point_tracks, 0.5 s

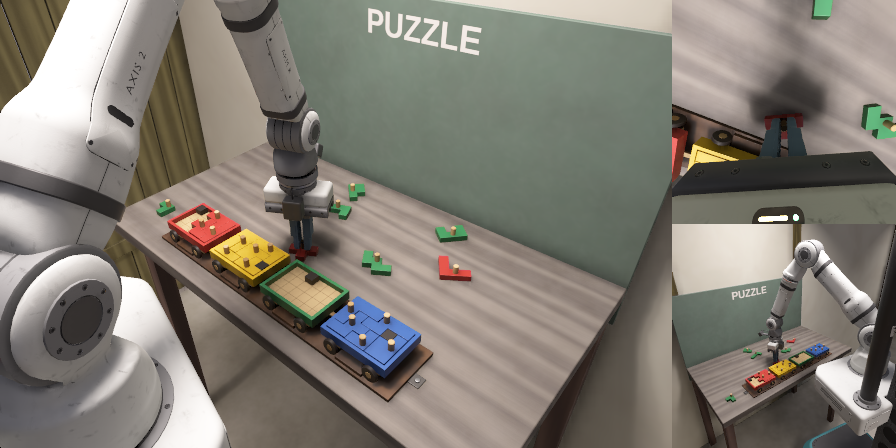R -60 32 925, 3 81 58, 97 11 -20, 8. Base. Camera 589, -3 -81 -58
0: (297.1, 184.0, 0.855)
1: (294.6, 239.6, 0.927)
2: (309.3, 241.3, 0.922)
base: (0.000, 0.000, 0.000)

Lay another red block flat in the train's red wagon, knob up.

0: (287.2, 163.6, 0.838)
1: (287.4, 222.3, 0.909)
2: (298.3, 223.0, 0.907)
